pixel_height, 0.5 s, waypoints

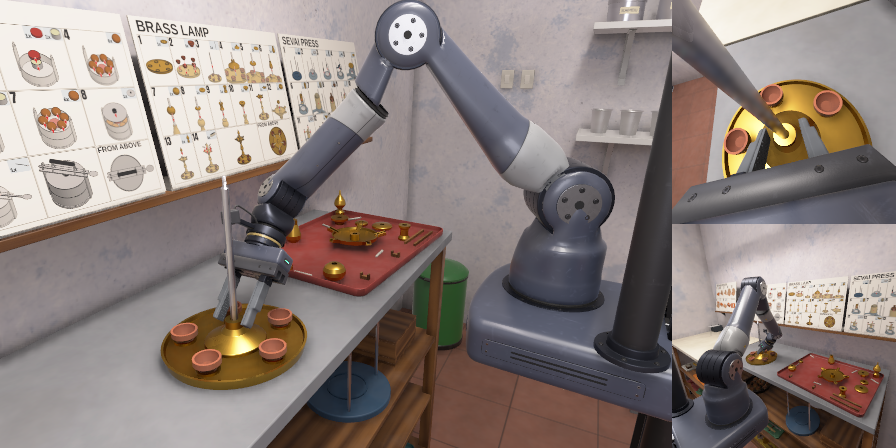R -163 373 661, -30 72 -63, -90 0 43, 44. Base. Camera 427, 0 31 95, 100 0 0

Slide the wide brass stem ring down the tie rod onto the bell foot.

R252286083500502501529 B500500500
